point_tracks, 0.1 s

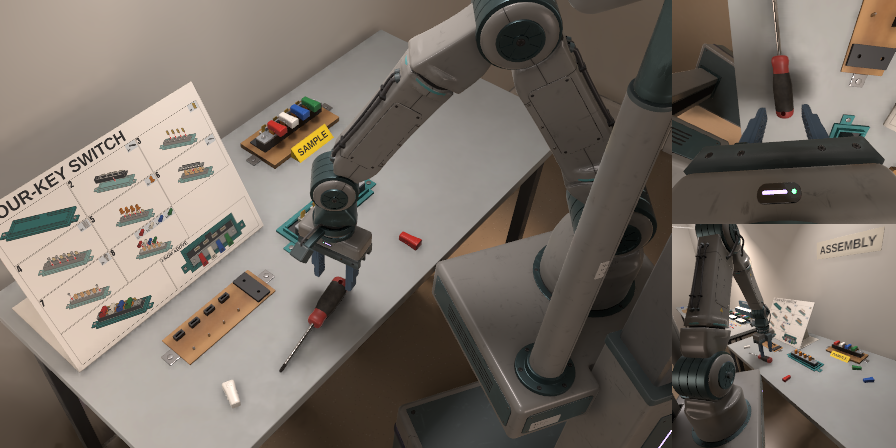R -2 86 1280, 0 67 74, -86 -38 34, 50. Base. Camera 1076, 1 -67 -75
0: (334.0, 226.9, 1.191)
1: (352.1, 282.6, 1.269)
2: (316.3, 266.2, 1.292)
base: (0.000, 0.000, 0.000)

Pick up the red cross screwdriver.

0: (333.9, 227.1, 1.191)
1: (351.9, 282.8, 1.269)
2: (316.3, 266.2, 1.292)
